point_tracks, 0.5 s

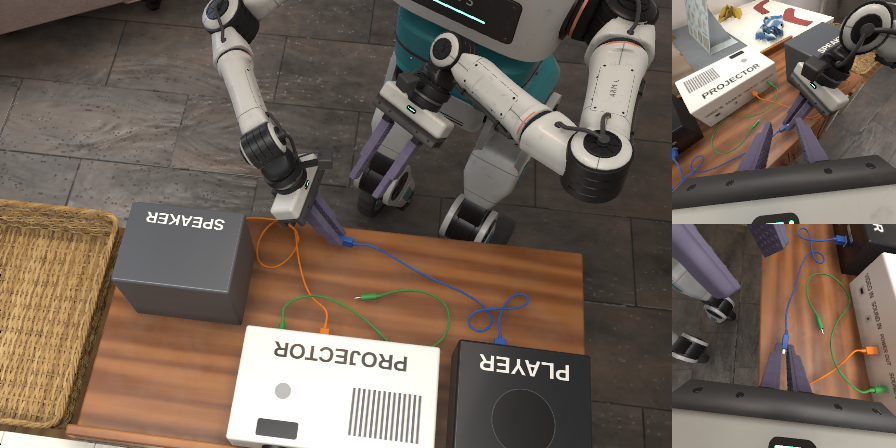R 0 22 1338, 46 58 67, -28 81 -52, 10. L 57 -74 1238, -51 77 39, -73 -63 28, 43. Base. Camera 1258, -1 -44 -90
0: (303.5, 196.0, 1.258)
1: (337.2, 228.5, 1.345)
2: (332.7, 241.5, 1.330)
10: (405.3, 124.0, 1.191)
11: (354.2, 169.5, 1.247)
12: (381.0, 191.6, 1.229)
base: (0.000, 0.000, 0.000)

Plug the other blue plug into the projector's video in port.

0: (302.6, 184.5, 1.245)
1: (339.1, 228.6, 1.311)
2: (337.6, 235.6, 1.296)
10: (418.3, 144.6, 1.166)
11: (362.0, 182.7, 1.228)
12: (386.2, 208.8, 1.212)
